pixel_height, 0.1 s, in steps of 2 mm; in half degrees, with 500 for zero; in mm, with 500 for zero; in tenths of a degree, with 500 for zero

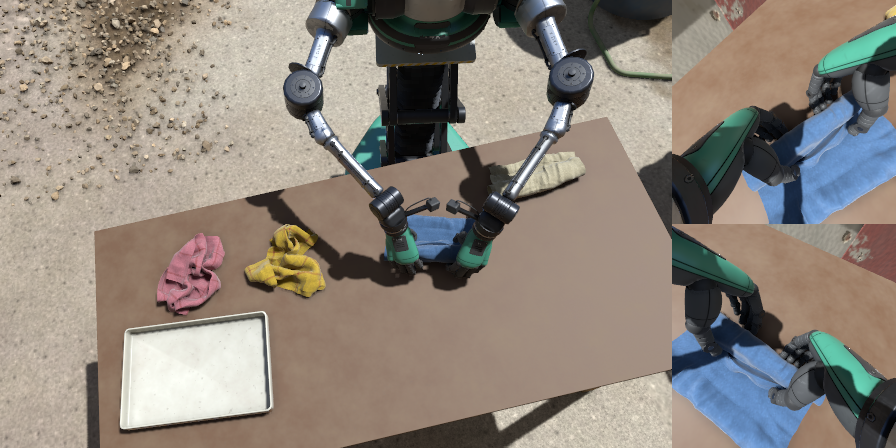R 113 1325 530, 26 91 31, 12 29 -95, 50, tips 15 14 124, 21 79 126, 4 79 125, -13 80 121, -27 82 110. L 210 1323 520, -22 91 35, 23 -30 92, 54, tips 15 -12 125, 21 -81 125, 4 -81 126, -13 -82 121, -27 -84 109. Base. Camera 2154, -6 91 42, 100 7 0

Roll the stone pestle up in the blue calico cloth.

R415249415500500500499t500500500i500500500m500500500r500500500l500500500 L453252416500500500501t500500500i500499500m500500500r500500500l500500500 B500500500
